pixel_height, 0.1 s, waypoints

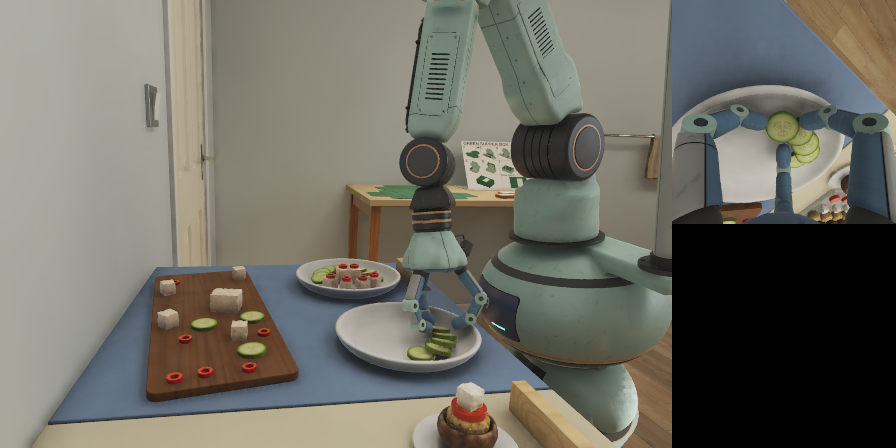R 164 292 658, 9 98 -20, 23 -22 -95, 40, tips 0 -28 132, 24 13 132, -24 13 132. Base. Camera 309, 1 20 98, 100 -3 0

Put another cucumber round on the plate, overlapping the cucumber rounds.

R435318034500500500501i500501501m500500500 B501501500
